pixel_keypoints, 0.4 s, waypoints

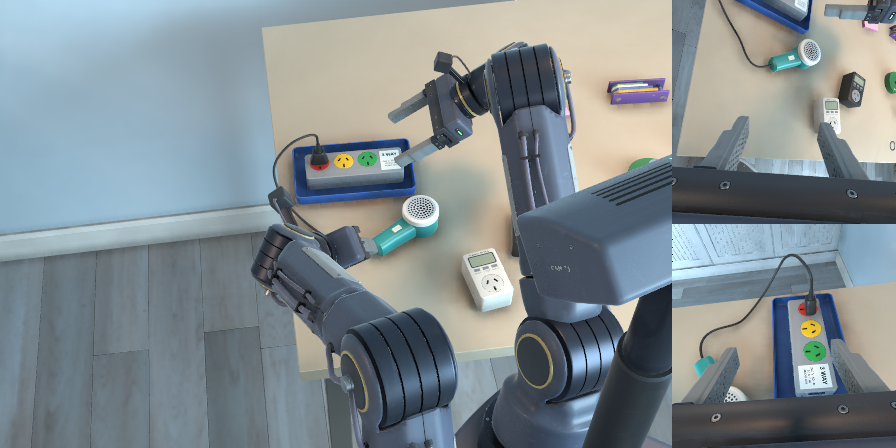R 106 -143 1682, -78 43 45, -8 -79 61, 88. L 15 47 1434, 34 2 94, 87 -40 -30, 65. Camera 1373, -4 -61 -79

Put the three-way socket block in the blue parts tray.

R631302477576397480568325481 L479550500
